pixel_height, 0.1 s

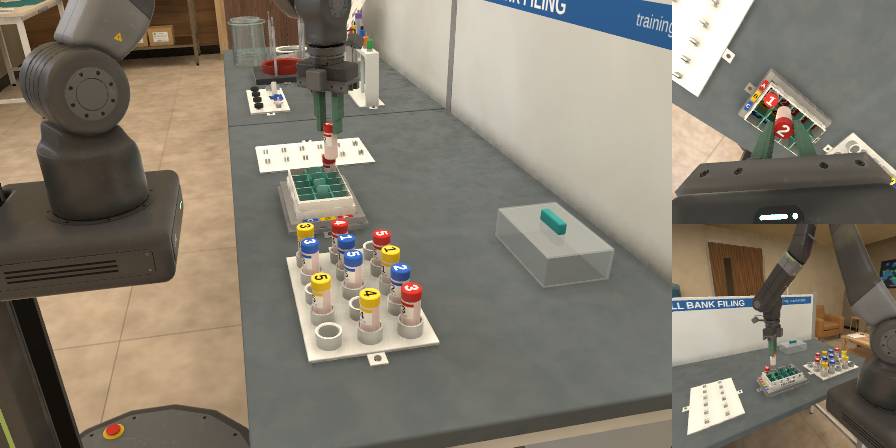R -23 343 1086, 0 100 0, 82 0 -57, 26. Base. Camera 502, -1 46 89, 100 3 0

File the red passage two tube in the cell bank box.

R329133143500500500495 B500500500
